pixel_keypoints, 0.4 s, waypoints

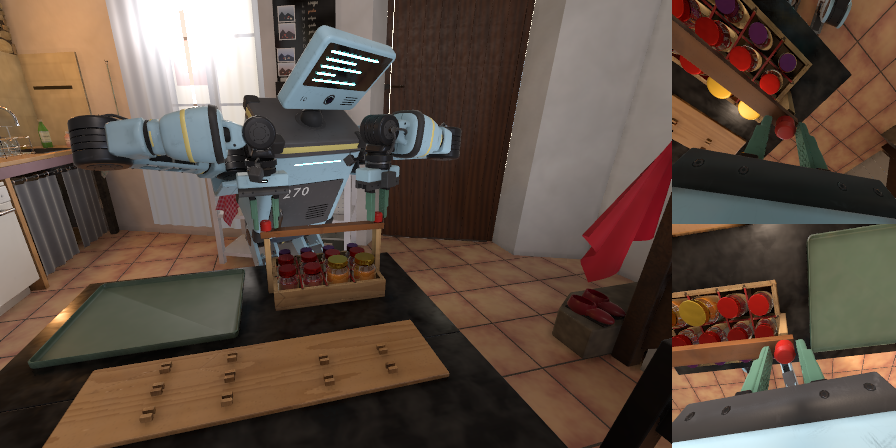R -168 -1 721, -1 94 34, -95 11 -31, 34. L 105 -25 777, 1 95 32, 76 -22 61, 34. Base. Camera 1172, -1 -94 -33

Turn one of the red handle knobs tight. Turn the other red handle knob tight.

R426423500436493522423503478 L541414500538480512541488488 B500500500
